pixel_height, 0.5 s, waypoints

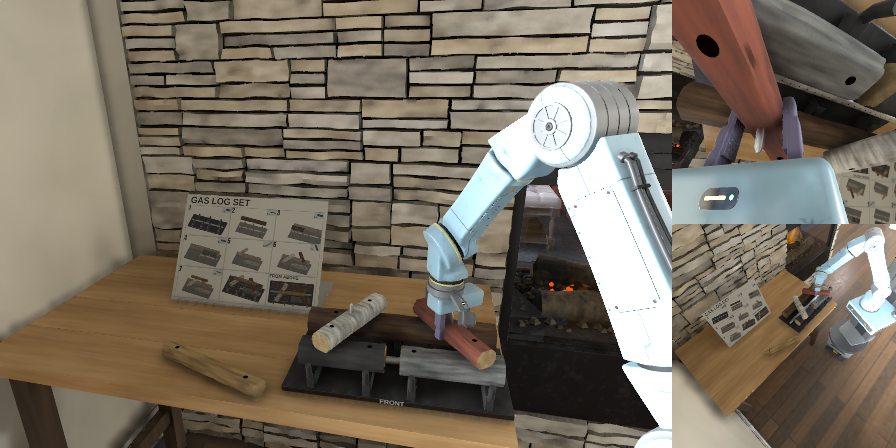R 201 502 771, -1 100 0, -92 -1 -40, 43. Base. Camera 615, -1 33 94, 100 2 0

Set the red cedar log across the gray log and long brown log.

R440332112500500500514 B500500500
